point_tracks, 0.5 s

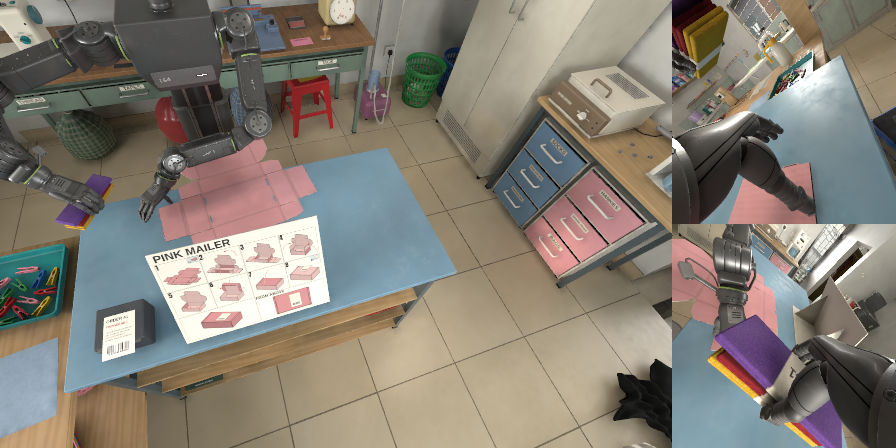R -699 -57 899, -6 54 84, 99 12 -1, 51, tips 13 4 104, 17 68 105, 4 68 105, -10 68 103, -23 70 92. L -622 -52 1097, -17 63 76, 64 -52 57, 81, tips 14 11 103, 18 -90 104, 3 -90 105, -11 -93 101, -24 -91 84. Base. Camera 1777, 6 -54 -84
0: (60.7, 174.7, 0.798)
1: (76.7, 201.4, 0.899)
2: (101.5, 204.3, 0.899)
3: (0.013, 0.004, 0.104)
4: (0.017, 0.068, 0.105)
5: (0.004, 0.068, 0.105)
6: (-0.010, 0.068, 0.103)
7: (-0.023, 0.070, 0.092)
10: (146.0, 182.8, 1.007)
11: (169.4, 201.1, 1.126)
12: (141.5, 215.3, 1.069)
13: (0.014, 0.011, 0.103)
14: (0.018, -0.090, 0.104)
15: (0.003, -0.090, 0.105)
16: (-0.011, -0.093, 0.101)
17: (-0.024, -0.091, 0.084)
base: (0.000, 0.000, 0.000)

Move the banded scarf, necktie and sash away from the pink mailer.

0: (60.6, 174.5, 0.798)
1: (79.2, 201.6, 0.899)
2: (98.7, 203.9, 0.898)
3: (0.012, 0.023, 0.103)
4: (0.017, 0.057, 0.104)
5: (0.003, 0.065, 0.105)
6: (-0.010, 0.065, 0.102)
10: (148.2, 180.9, 1.010)
11: (171.3, 199.3, 1.129)
12: (143.6, 213.4, 1.072)
13: (0.012, 0.010, 0.103)
14: (0.018, -0.089, 0.104)
15: (0.003, -0.089, 0.105)
16: (-0.011, -0.091, 0.102)
17: (-0.024, -0.088, 0.086)
